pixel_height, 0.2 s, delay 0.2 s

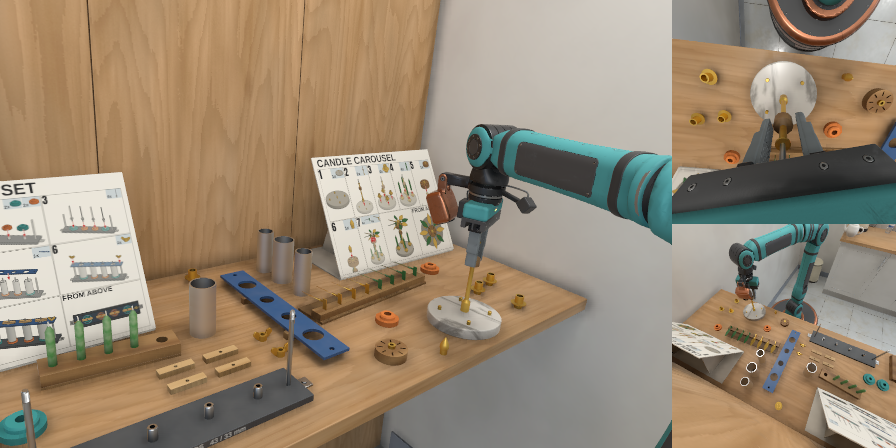R 310 371 960, 0 100 0, -52 0 -85, 33. Camera 517, 3 32 95, 100 -8 0

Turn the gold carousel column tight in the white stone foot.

R473256146500391500500
